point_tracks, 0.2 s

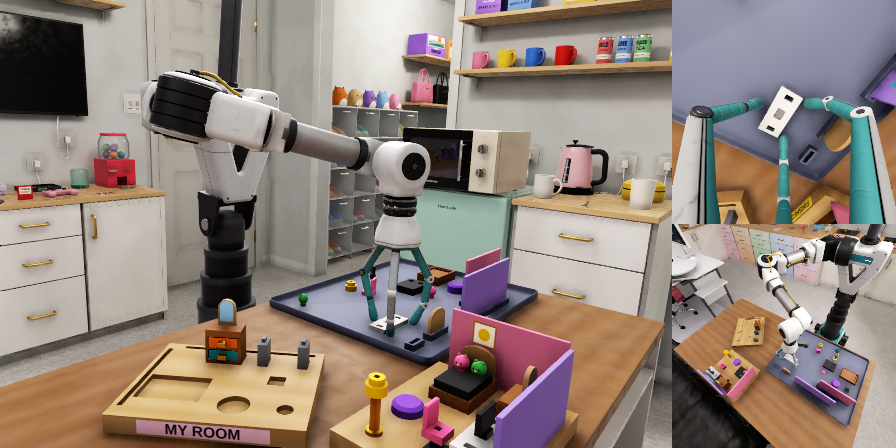R 105 181 944, -4 98 20, 76 15 -64, 70, tips 0 -41 199, 36 21 199, -36 21 199. Base. Camera 374, 3 -98 -20
0: (395.5, 257.8, 0.921)
1: (372.3, 313.9, 0.973)
2: (412.3, 327.3, 0.916)
3: (0.000, -0.041, 0.199)
4: (0.036, 0.021, 0.199)
5: (-0.036, 0.021, 0.199)
base: (0.000, 0.000, 0.000)

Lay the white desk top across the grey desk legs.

0: (395.4, 258.7, 0.921)
1: (374.5, 315.3, 0.970)
2: (409.4, 327.2, 0.920)
3: (0.000, -0.033, 0.199)
4: (0.029, 0.017, 0.199)
5: (-0.028, 0.016, 0.199)
